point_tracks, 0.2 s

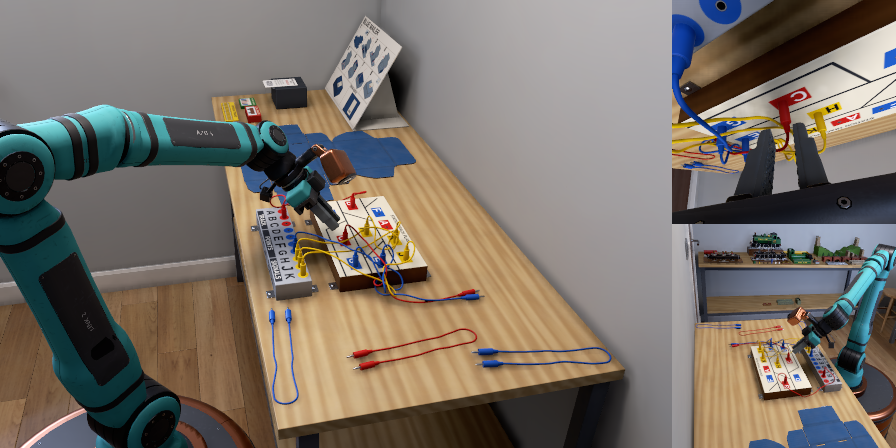R -7 -7 1404, 64 69 35, 7 -50 86, 19. Camera 1604, 1 -86 -51
0: (295.4, 180.8, 1.363)
1: (331.3, 224.5, 1.388)
2: (332.6, 215.6, 1.421)

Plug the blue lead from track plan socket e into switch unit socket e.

0: (289.8, 169.9, 1.320)
1: (326.2, 214.7, 1.353)
2: (325.5, 205.2, 1.389)
